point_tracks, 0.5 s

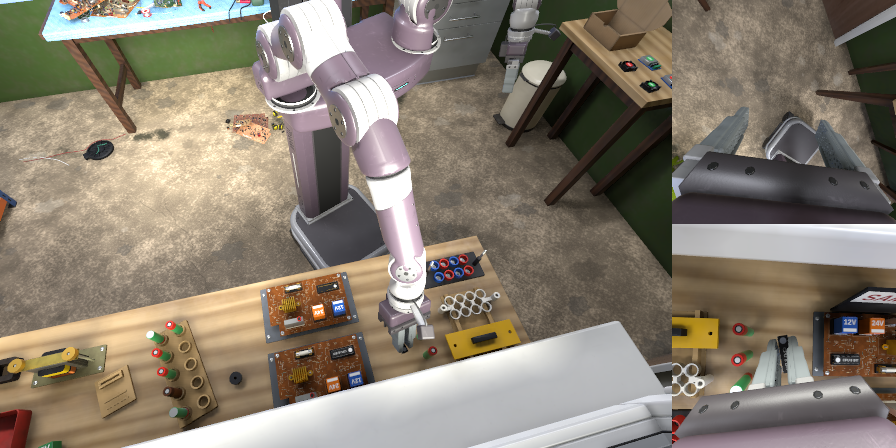R 145 256 724, 7 84 53, -91 28 -32, 14. L 553 -452 1059, 14 72 68, -45 66 -60, 94. Base. Camera 852, -1 -51 -86
0: (403.8, 301.1, 0.660)
1: (408.2, 337.9, 0.729)
2: (394.9, 344.1, 0.718)
10: (518.1, 39.3, 0.978)
11: (506.7, 88.1, 1.025)
12: (511.6, 73.7, 1.094)
base: (0.000, 0.000, 0.000)

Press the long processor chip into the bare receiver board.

0: (377.6, 283.0, 0.668)
1: (384.1, 319.4, 0.740)
2: (378.7, 325.3, 0.729)
